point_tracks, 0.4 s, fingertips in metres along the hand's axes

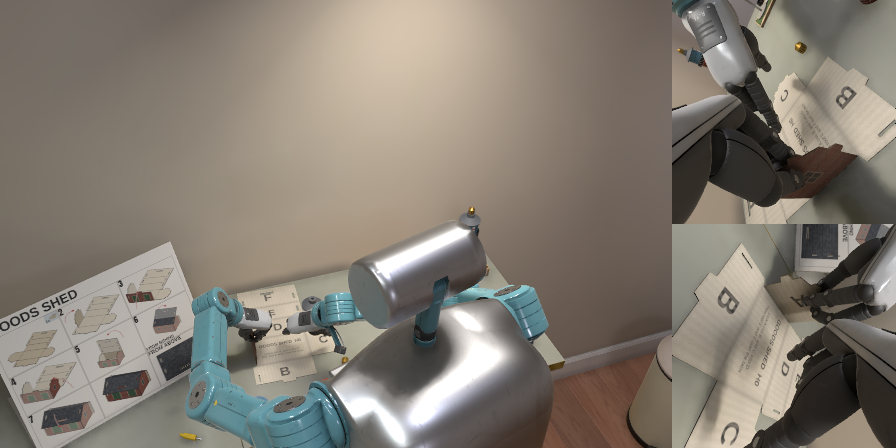R -74 277 1811, 12 36 93, -99 -1 13, 70, tips 15 -11 123, 16 105 124, 6 44 75. L -203 284 1785, -13 55 83, -94 19 -27, 0, tips 16 -36 123, 21 -47 125, 4 -50 123. Base. Camera 2300, 2 -77 -64
0: (298.5, 320.7, 1.700)
1: (323.7, 332.2, 1.805)
2: (288.8, 331.0, 1.817)
3 thumb: (0.015, -0.011, 0.123)
4 index: (0.016, 0.105, 0.124)
5 middle: (0.006, 0.044, 0.075)
10: (256.0, 315.0, 1.686)
11: (250.5, 336.8, 1.782)
12: (258.3, 335.0, 1.788)
13 thumb: (0.016, -0.036, 0.123)
14 index: (0.021, -0.047, 0.125)
15 middle: (0.004, -0.050, 0.123)
base: (0.000, 0.000, 0.000)

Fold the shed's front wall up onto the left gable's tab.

0: (290.4, 352.4, 1.625)
1: (318.8, 350.3, 1.736)
2: (282.5, 356.2, 1.747)
3 thumb: (0.016, -0.012, 0.123)
4 index: (0.015, 0.105, 0.124)
5 middle: (0.006, 0.044, 0.074)
10: (256.0, 315.0, 1.686)
11: (250.5, 336.9, 1.782)
12: (258.2, 335.0, 1.788)
13 thumb: (0.017, -0.048, 0.119)
14 index: (0.020, -0.038, 0.120)
15 middle: (0.004, -0.048, 0.123)
